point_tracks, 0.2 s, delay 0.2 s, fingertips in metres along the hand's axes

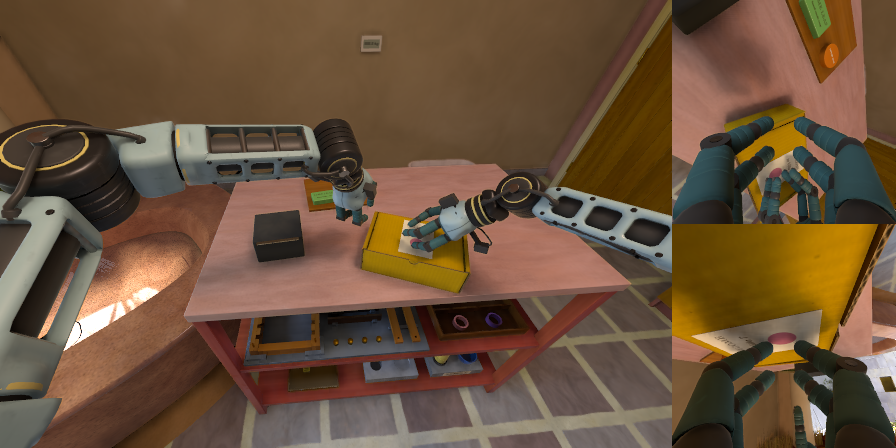R 185 22 599, -62 32 72, -51 53 -67, 21, tips 18 -19 131, 19 18 131, -19 18 131, -19 -18 131. L 54 -38 588, 24 33 91, 38 -90 22, 20, tips 18 18 131, 19 -18 131, -19 -18 131, -19 18 131. Base. Head 10 41. Camera 512, 0 -75 -66
0: (464.9, 215.0, 0.513)
1: (416.9, 227.8, 0.613)
2: (411.6, 237.5, 0.586)
3 thumb: (0.018, -0.019, 0.131)
4 index: (0.019, 0.018, 0.131)
5 middle: (-0.019, 0.018, 0.131)
6 ring: (-0.019, -0.018, 0.131)
10: (348.4, 181.2, 0.478)
11: (361.7, 198.6, 0.592)
12: (355.5, 214.1, 0.583)
13 thumb: (0.018, 0.018, 0.131)
14 index: (0.019, -0.018, 0.131)
15 middle: (-0.019, -0.018, 0.131)
16 ring: (-0.019, 0.018, 0.131)
base: (0.000, 0.000, 0.000)
head: (0.171, 0.715)

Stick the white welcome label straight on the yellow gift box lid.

0: (463.8, 222.5, 0.509)
1: (416.4, 229.6, 0.614)
2: (410.7, 241.2, 0.589)
3 thumb: (0.019, -0.018, 0.131)
5 middle: (-0.019, 0.019, 0.131)
10: (348.4, 181.4, 0.479)
11: (361.8, 198.7, 0.593)
12: (355.5, 214.3, 0.584)
